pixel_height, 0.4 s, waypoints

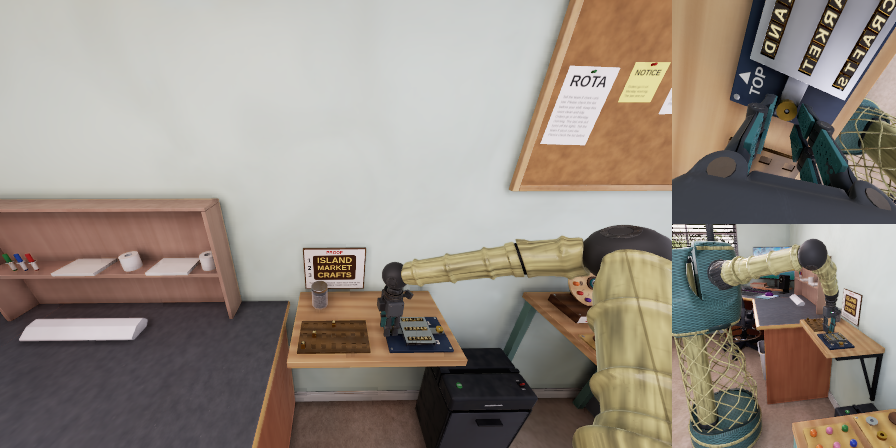R 195 684 596, 1 100 0, 11 -1 -99, 30. Base. Camera 728, 0 41 91, 100 0 0

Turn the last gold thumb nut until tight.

R390328044499405501500 B500500500
